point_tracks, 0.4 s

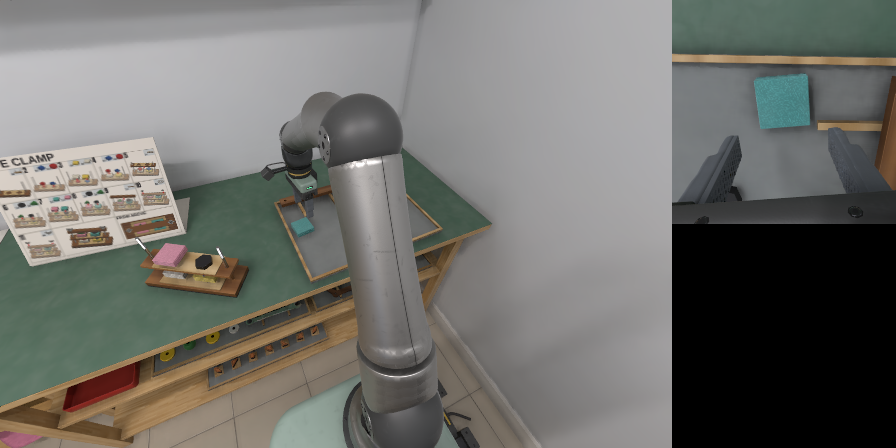R -98 -55 794, 0 70 72, -52 -61 60, 70. Base. Camera 1394, 0 -70 -71
0: (298.8, 171.8, 0.708)
1: (309.5, 213.7, 0.767)
2: (296.3, 196.7, 0.820)
base: (0.000, 0.000, 0.000)

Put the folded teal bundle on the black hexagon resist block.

0: (297.1, 191.1, 0.748)
1: (307.6, 229.7, 0.806)
2: (294.9, 212.3, 0.861)
